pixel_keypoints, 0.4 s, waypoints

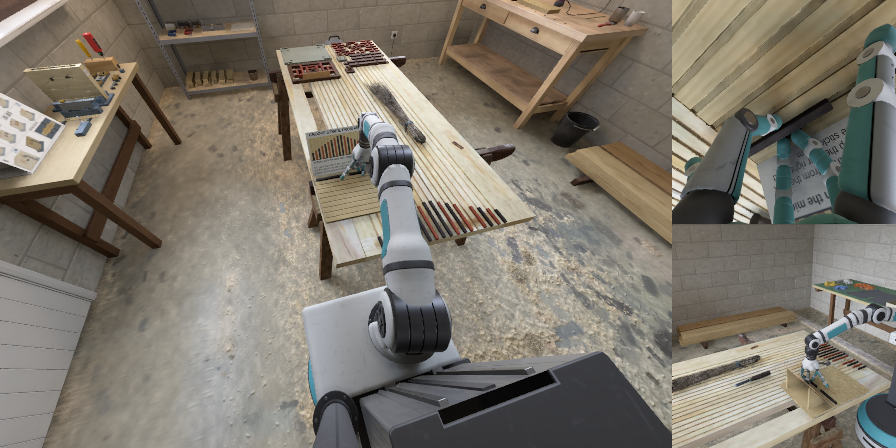R 127 -261 1093, 0 56 83, -25 -80 54, 19, tips 0 -18 146, 111 -36 131, 10 14 146, -11 14 146, -111 -36 131. Base. Head -15 56. Camera 1538, 0 -56 -83

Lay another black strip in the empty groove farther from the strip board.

R527390502525422505524417498t500504500i502499498m497496500r503497500l498499498 B500500500 E501500
